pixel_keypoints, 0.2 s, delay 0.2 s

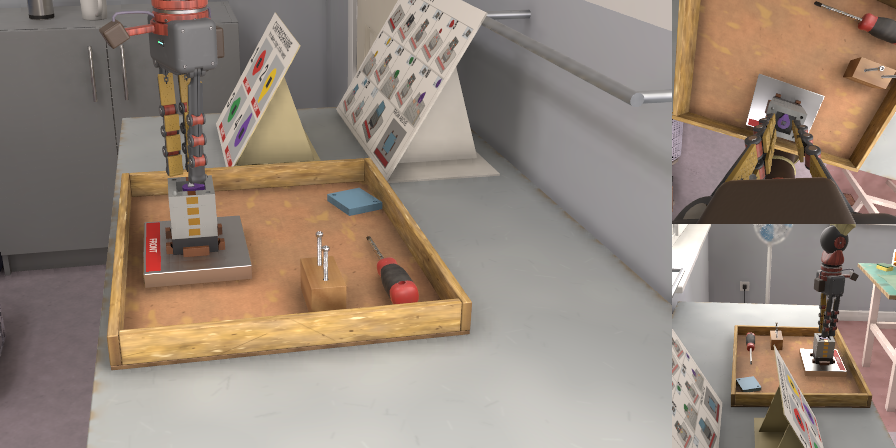R -181 -77 1080, -1 92 39, 53 34 -78, 27. Base. Camera 494, 0 -92 -40

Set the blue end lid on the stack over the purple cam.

R374238517365365533396395499 B500500500
